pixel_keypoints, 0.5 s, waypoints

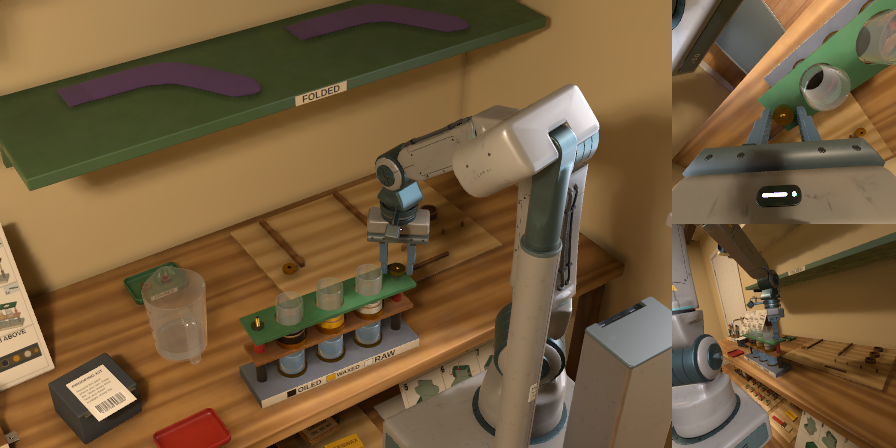R 115 80 1807, 1 80 60, -99 -5 9, 36. Base. Camera 1328, -1 -80 -60

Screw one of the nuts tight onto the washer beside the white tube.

R561485500570568496550556504 B500500500
